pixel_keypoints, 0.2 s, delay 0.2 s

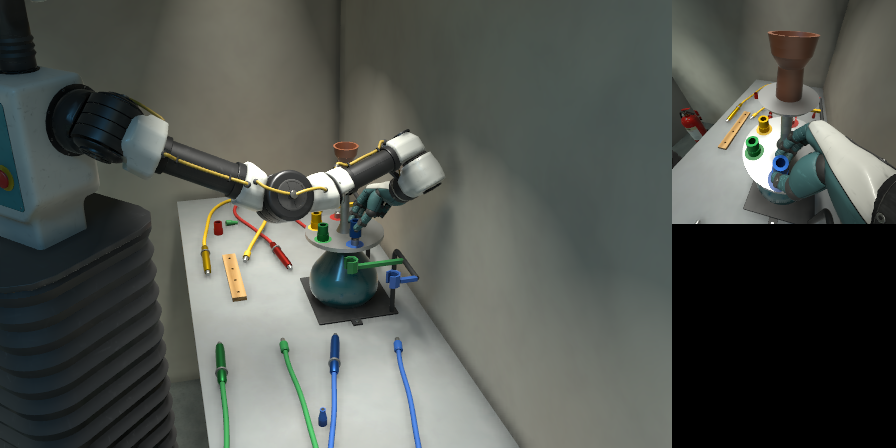R 48 -2 1538, -55 79 29, -16 -44 88, 18, tips 15 30 124, 24 62 125, 7 63 126, -10 42 56, -22 42 51. Base. Camera 922, 1 -90 -44

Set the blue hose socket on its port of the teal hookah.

R548441503520507507518501498t501520494i498490497m499489496r500500500l501500500 B500500500
